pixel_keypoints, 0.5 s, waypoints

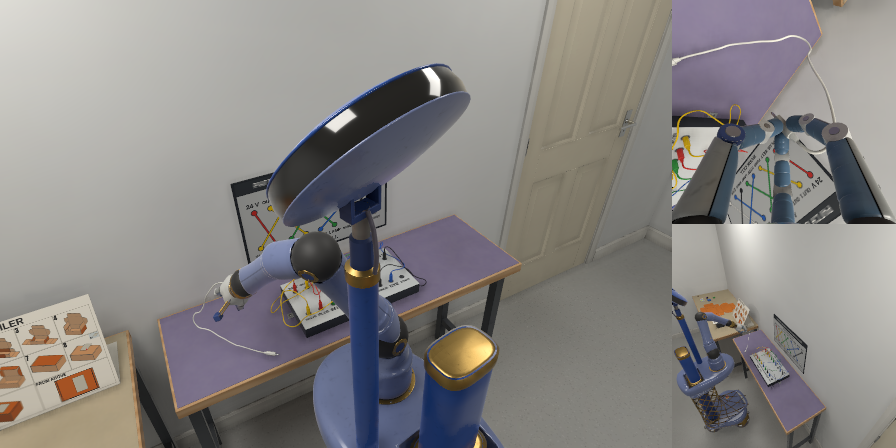R -315 212 1310, -36 27 89, -44 -89 9, 8, tips 0 -10 144, 12 5 145, -12 4 145. Base. Camera 1157, -6 -82 -57

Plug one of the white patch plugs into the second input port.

R390546445386563450383554450t500500500i493499497m506499497 B500500500
